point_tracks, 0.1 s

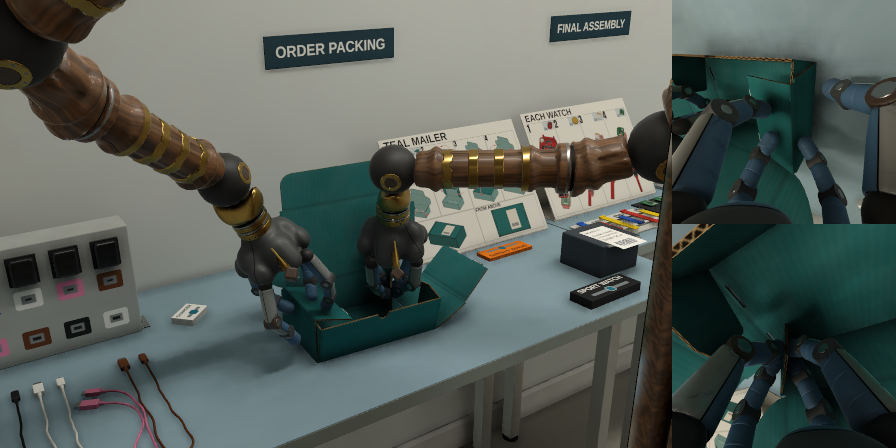R 109 126 1255, 5 77 64, -71 -42 56, 1, tips 0 -9 177, 11 3 178, 1 11 178, -10 -1 176. L -53 137 1122, 41 72 55, -27 68 -68, 77, tips 0 73 179, 35 -1 182, 0 -24 180, -39 2 181. Base. Camera 590, -4 -94 -34
0: (391.4, 241.2, 1.179)
1: (395.0, 289.9, 1.249)
2: (386.8, 284.8, 1.261)
3: (0.000, -0.009, 0.177)
4: (0.011, 0.003, 0.178)
5: (0.001, 0.011, 0.178)
6: (-0.010, -0.001, 0.176)
10: (272.8, 253.8, 1.056)
11: (296.4, 323.4, 1.089)
12: (312.9, 281.2, 1.155)
13: (0.000, 0.073, 0.179)
14: (0.035, -0.001, 0.182)
15: (0.000, -0.024, 0.180)
16: (-0.039, 0.002, 0.181)
base: (0.000, 0.000, 0.000)

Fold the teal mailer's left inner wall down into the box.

0: (391.3, 243.1, 1.181)
1: (395.0, 291.9, 1.251)
2: (387.2, 287.1, 1.262)
3: (0.000, 0.011, 0.163)
4: (-0.023, 0.000, 0.153)
5: (0.000, -0.020, 0.155)
6: (0.017, 0.000, 0.156)
10: (274.6, 255.8, 1.058)
11: (299.2, 321.2, 1.098)
12: (313.3, 286.4, 1.152)
13: (0.000, 0.072, 0.180)
14: (0.029, 0.000, 0.178)
15: (0.000, -0.015, 0.179)
16: (-0.037, 0.000, 0.178)
